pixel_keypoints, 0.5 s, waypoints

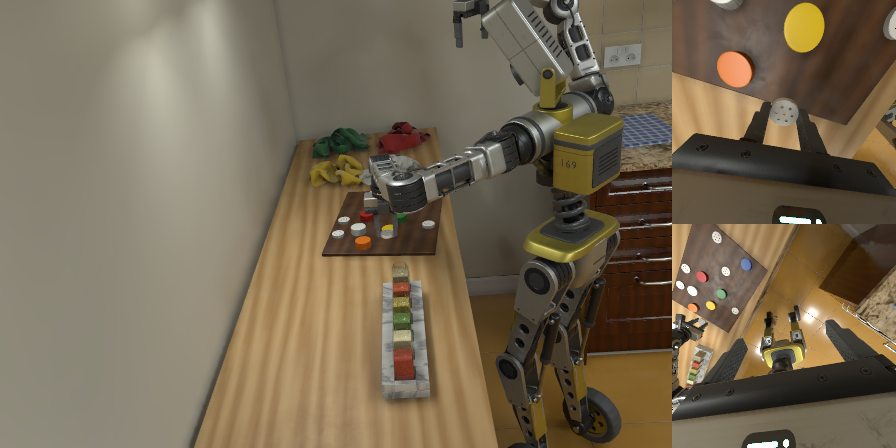R 417 -565 2016, 13 89 45, 76 -38 54, 110. L 149 23 1923, 12 88 45, 99 -6 -14, 37. Base. Camera 974, -13 -88 -45

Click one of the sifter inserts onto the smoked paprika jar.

R633163500 L547457391559517394542520393 B500500500
